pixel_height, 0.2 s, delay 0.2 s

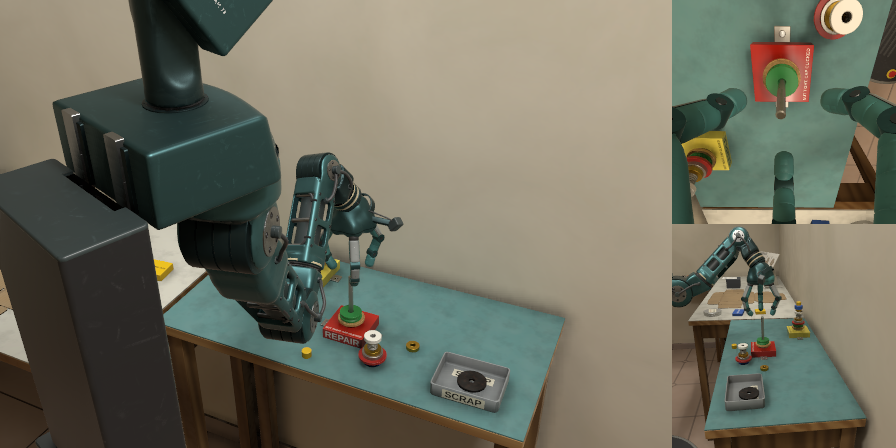R 19 784 1187, 0 100 0, -82 0 -57, 67, tips 0 -42 152, 36 21 152, -36 21 153. Base. Camera 949, -1 50 87, 100 2 0

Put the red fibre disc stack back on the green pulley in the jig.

R364292143500491500501t500500500i500500500m500500500 B500500500
